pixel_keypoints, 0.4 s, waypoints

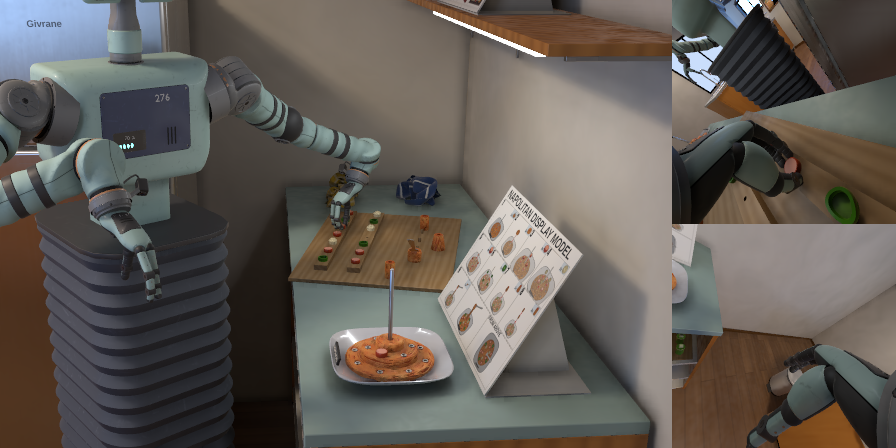R -306 93 1297, -1 95 32, 64 25 -73, 81, tips 13 -10 103, 18 89 104, 3 90 105. L 15 0 2255, 0 95 32, 57 -26 78, 19, tips 13 -23 105, 18 -56 105, 3 -53 106. Base. Camera 752, 0 -95 -32

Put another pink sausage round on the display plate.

R299478500t500500500i500500500 L505435500507497497503500503t500494499i500501501m500502499 B500500500
